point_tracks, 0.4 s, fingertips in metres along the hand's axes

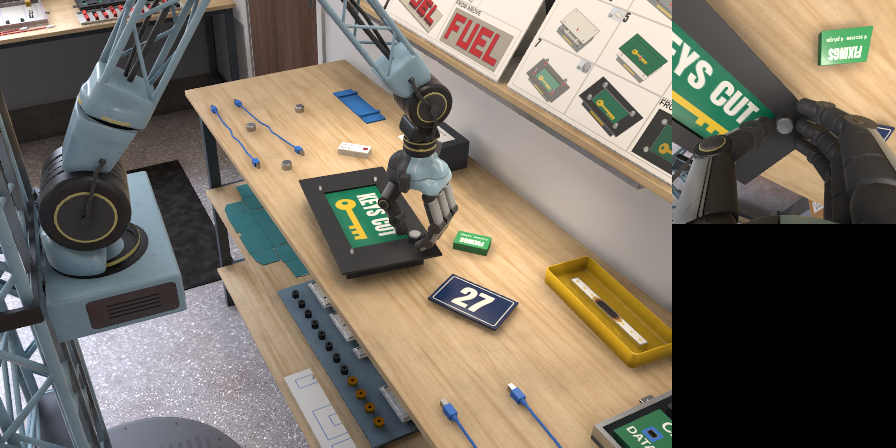R 153 10 1356, 2 82 57, 86 28 -42, 31, tips 0 -28 176, 30 25 178, 0 26 179, -30 26 178. Camera 869, -2 -82 -57
0: (416.9, 175.4, 1.287)
1: (402.0, 224.7, 1.366)
2: (426.0, 232.1, 1.345)
3 thumb: (0.000, -0.028, 0.176)
4 index: (0.030, 0.025, 0.178)
5 middle: (0.000, 0.026, 0.179)
6 ring: (-0.030, 0.026, 0.178)

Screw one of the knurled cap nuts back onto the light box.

0: (417.0, 176.1, 1.285)
1: (401.4, 230.9, 1.350)
2: (426.1, 226.8, 1.359)
3 thumb: (0.000, -0.029, 0.175)
5 middle: (0.000, 0.026, 0.178)
